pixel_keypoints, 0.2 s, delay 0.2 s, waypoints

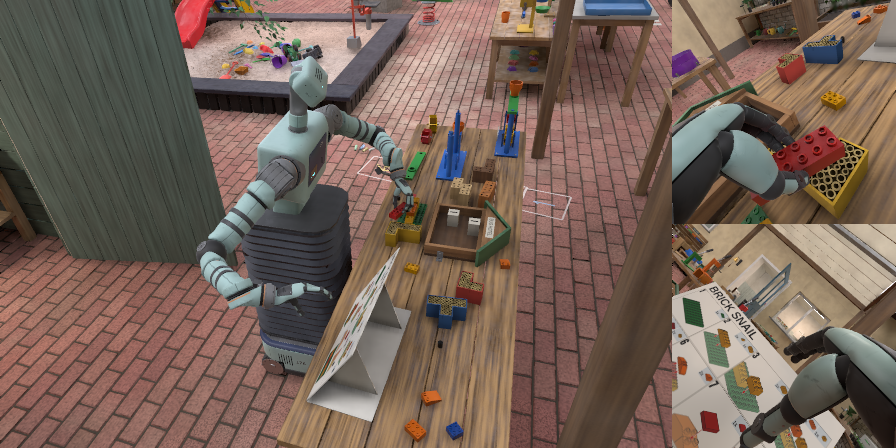R -57 215 1307, 67 57 48, 74 -57 -35, 81, tips 13 -10 103, 18 89 104, 3 90 105. L 247 -59 1872, -21 93 31, -74 -35 57, 26, tips 13 -20 104, 20 -59 105, 5 -59 105. Base. Camera 1946, -7 -80 -59

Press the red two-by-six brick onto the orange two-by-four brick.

R446584500465632500492603500t500500500i500500500 L578413536570456529577459536t502480494i499510498m499510496 B500499501
